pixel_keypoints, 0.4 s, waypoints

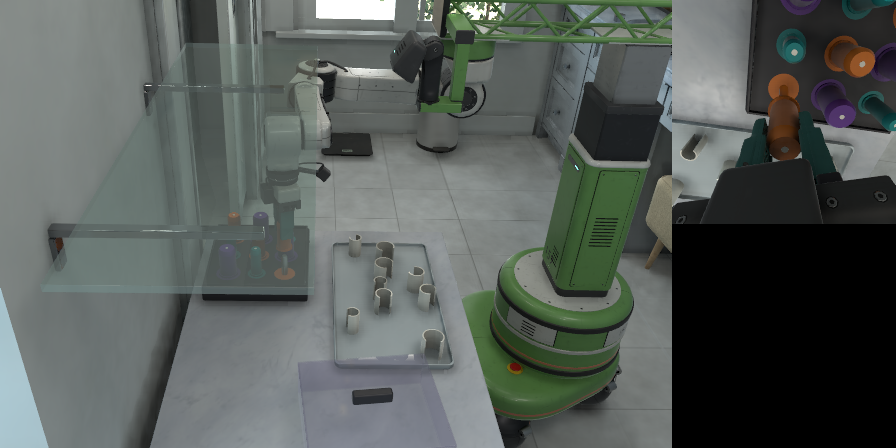R -114 12 1439, -2 85 52, -36 -49 79, 30. Base. Camera 929, 3 -85 -53

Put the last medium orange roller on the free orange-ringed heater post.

R446451510449526518446519502 B500500500
